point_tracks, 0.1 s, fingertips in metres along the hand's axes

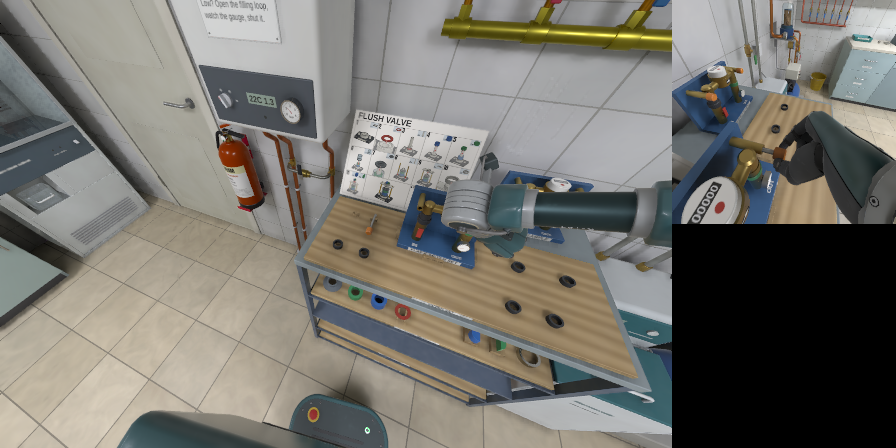R 364 25 534, 23 19 96, 91 31 -28, 5, tips 15 33 124, 15 61 125, 7 45 62, -10 43 56, -22 42 51. Base. Camera 1448, 0 -66 -75
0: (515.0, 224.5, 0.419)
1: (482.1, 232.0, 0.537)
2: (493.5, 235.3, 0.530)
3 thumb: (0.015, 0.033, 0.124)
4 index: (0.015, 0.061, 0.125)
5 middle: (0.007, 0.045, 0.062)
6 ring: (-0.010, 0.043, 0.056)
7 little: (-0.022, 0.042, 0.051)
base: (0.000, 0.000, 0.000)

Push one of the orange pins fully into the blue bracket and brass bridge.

0: (515.2, 222.9, 0.421)
1: (483.5, 231.0, 0.539)
2: (492.7, 233.6, 0.533)
3 thumb: (0.021, 0.069, 0.106)
4 index: (0.023, 0.025, 0.106)
5 middle: (0.007, 0.045, 0.063)
7 little: (-0.021, 0.041, 0.052)
